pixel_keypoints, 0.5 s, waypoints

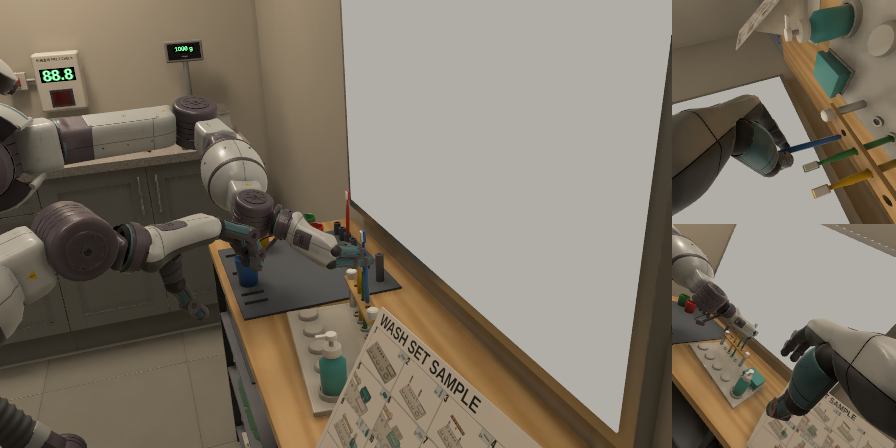R -168 90 941, 39 70 60, 64 -68 36, 85, tips 21 5 153, 33 111 155, 9 111 154. L 58 70 1326, 86 16 49, -43 -30 85, 0, tips 23 -44 153, 25 -69 155, 9 -56 79. Base. Camera 762, -5 -93 -36

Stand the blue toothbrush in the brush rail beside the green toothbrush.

R346506500363627499414550501t500500500i500500500m500501500 L479537503525548505530554501t503484494i503517494m500501501 B500500500
